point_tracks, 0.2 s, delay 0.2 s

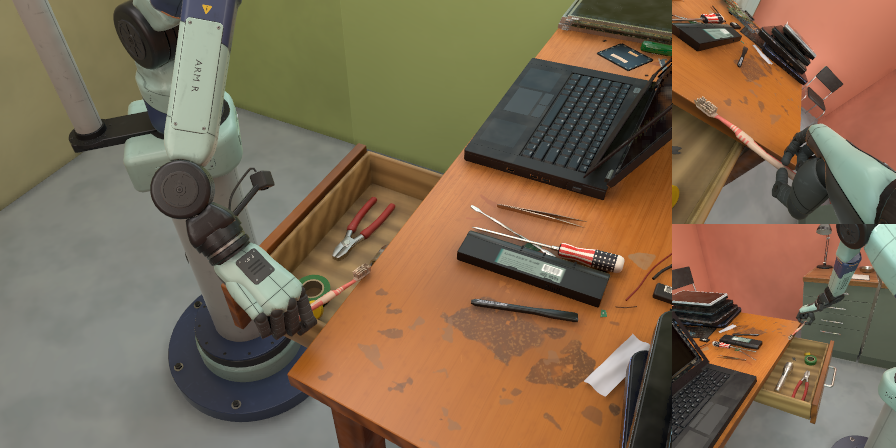R -63 145 826, 16 79 59, 75 29 -59, 0, tips 19 36 106, 19 55 108, 6 45 63, -10 43 56, -22 41 51. Camera 1447, -10 -71 -70
0: (268.9, 263.0, 0.755)
1: (283.7, 326.1, 0.832)
2: (294.0, 331.9, 0.820)
3: (0.019, 0.036, 0.106)
4: (0.019, 0.055, 0.108)
5: (0.006, 0.045, 0.063)
6: (-0.010, 0.043, 0.056)
7: (-0.022, 0.041, 0.051)

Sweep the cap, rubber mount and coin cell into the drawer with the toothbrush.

0: (270.3, 262.4, 0.725)
1: (290.5, 320.2, 0.811)
2: (301.1, 326.6, 0.799)
3: (0.021, 0.055, 0.094)
4: (0.022, 0.038, 0.095)
6: (-0.010, 0.042, 0.057)
